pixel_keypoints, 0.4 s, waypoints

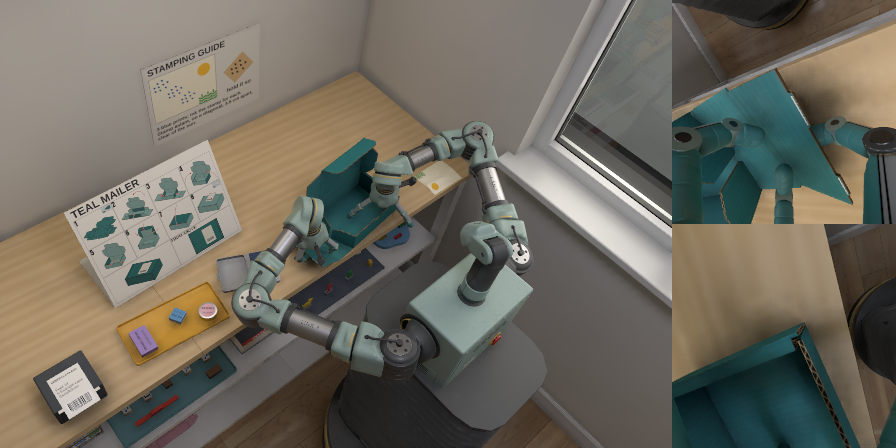R 146 -57 1941, 0 36 93, -15 92 -35, 142, tips 0 -109 127, 94 55 129, -96 55 128. L -63 76 1809, 5 45 89, -66 68 -31, 40, tips 0 28 133, 24 -14 132, -24 -14 133. Base. Camera 2360, 11 -60 -79

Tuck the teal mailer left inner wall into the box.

R545454505548442503543509507t500500500i501501499m513500507 L484485490481523491492505489t500499500i500500501m500500500 B500500499
